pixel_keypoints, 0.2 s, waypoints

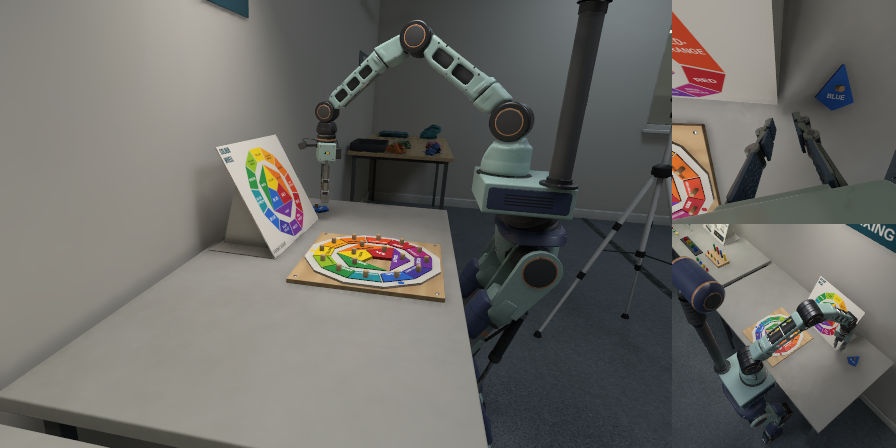R -40 -100 1487, -4 95 30, -9 -30 95, 32. Base. Camera 427, 4 -96 -29

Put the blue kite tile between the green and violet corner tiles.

R486404539487456540483451537 B500500500
